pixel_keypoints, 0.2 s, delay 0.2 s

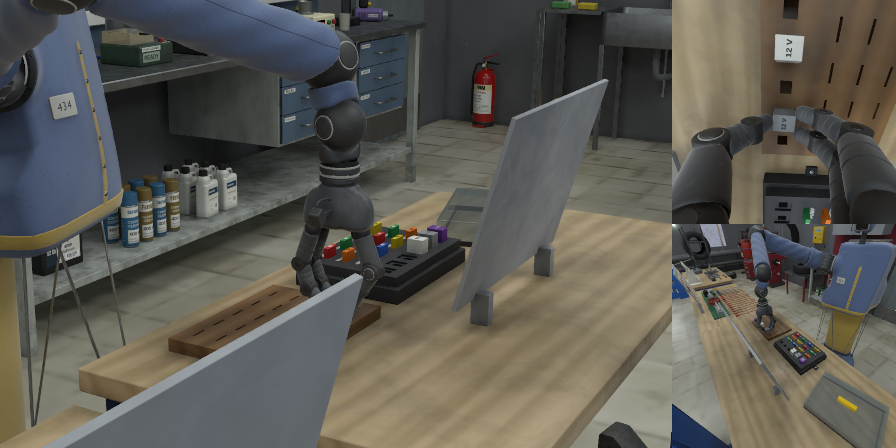R 4 108 1703, -1 96 28, -87 -15 48, 26, tips 0 -25 177, 15 24 178, -15 23 178. Base. Camera 624, 1 -96 -27

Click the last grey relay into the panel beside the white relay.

R503458496512575498493570494t500505498i500497499m500494499 B500500500
